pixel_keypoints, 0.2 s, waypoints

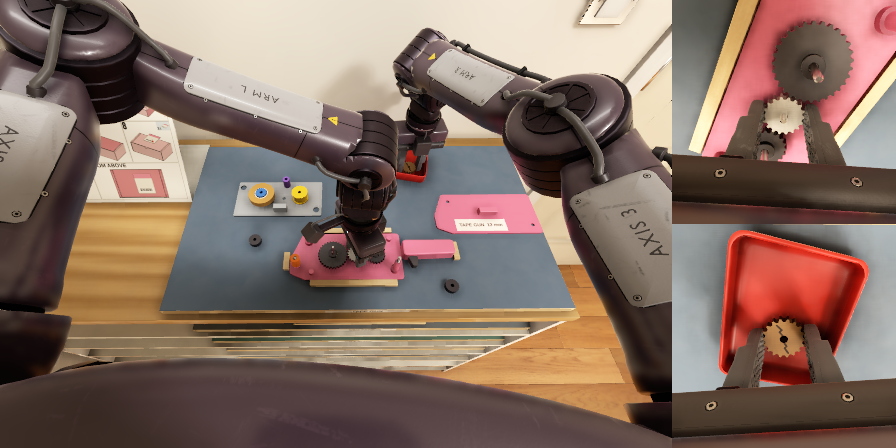R 177 -142 739, 0 53 85, 100 -9 5, 34. L 40 57 611, 0 54 84, -38 -78 50, 33. Base. Camera 584, 0 -53 -85

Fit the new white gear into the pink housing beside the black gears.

R583352501563413501580410500 L523492501515528497524555505 B500500500
